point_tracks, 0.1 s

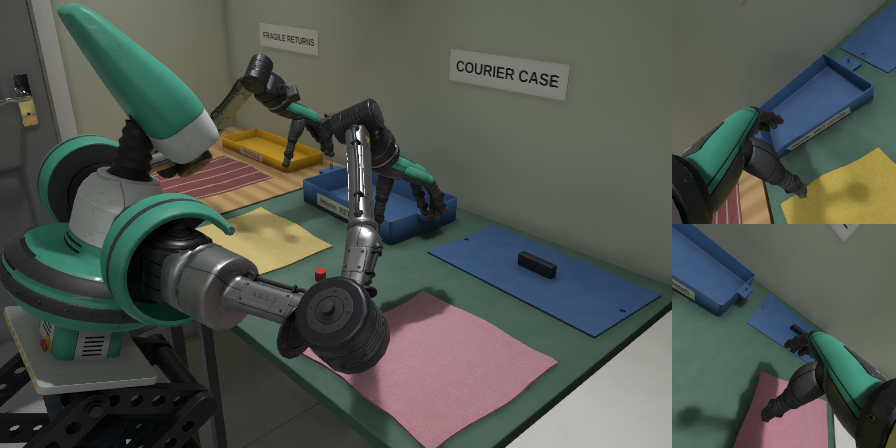R 114 -8 1059, 3 91 42, 83 -26 50, 96, tips 15 -12 123, 21 106 124, 4 106 125, -13 107 122, -28 104 102. L -61 -151 1364, 2 91 42, -81 27 -53, 96, tips 15 12 123, 21 -106 124, 4 -106 125, -13 -107 122, -28 -104 102. Base. Camera 601, -2 -91 -42
0: (402.4, 152.2, 1.009)
1: (374.4, 227.0, 1.030)
2: (426.0, 210.1, 1.088)
3: (0.015, -0.012, 0.123)
4: (0.021, 0.106, 0.124)
5: (0.004, 0.106, 0.125)
6: (-0.013, 0.107, 0.122)
7: (-0.028, 0.104, 0.102)
10: (305.4, 102.4, 1.313)
11: (285.6, 161.0, 1.334)
12: (328.7, 150.3, 1.395)
13: (0.015, 0.012, 0.123)
14: (0.021, -0.106, 0.124)
15: (0.004, -0.106, 0.125)
16: (-0.013, -0.107, 0.122)
17: (-0.028, -0.104, 0.102)
base: (0.000, 0.000, 0.000)

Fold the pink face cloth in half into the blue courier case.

0: (402.0, 153.1, 1.009)
1: (374.0, 227.8, 1.030)
2: (425.7, 210.9, 1.089)
3: (0.015, -0.007, 0.124)
4: (0.021, 0.101, 0.125)
5: (0.004, 0.100, 0.125)
6: (-0.013, 0.102, 0.122)
7: (-0.028, 0.100, 0.104)
10: (306.4, 103.7, 1.309)
11: (286.5, 162.5, 1.329)
12: (329.7, 151.6, 1.390)
13: (0.015, 0.007, 0.124)
14: (0.021, -0.101, 0.125)
15: (0.004, -0.100, 0.125)
16: (-0.013, -0.101, 0.122)
17: (-0.028, -0.100, 0.104)
